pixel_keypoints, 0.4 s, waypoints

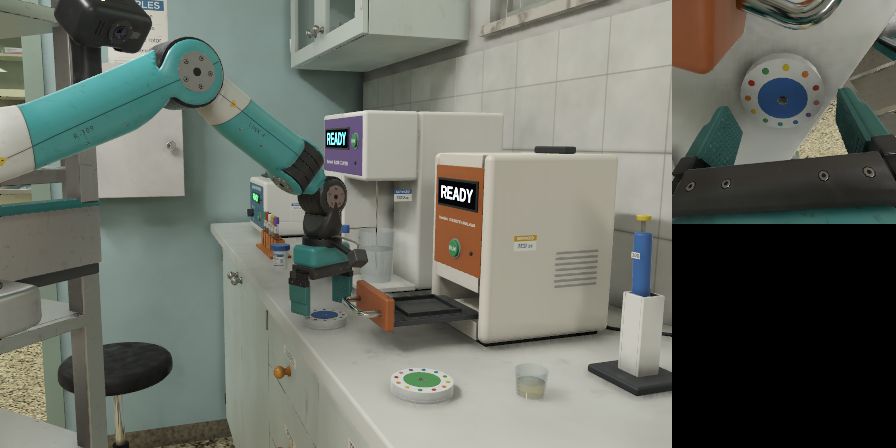R -25 137 1039, -1 99 13, -67 9 -73, 94. Camera 318, 0 -99 -14

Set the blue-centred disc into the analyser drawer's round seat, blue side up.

R485529502502621495467636511
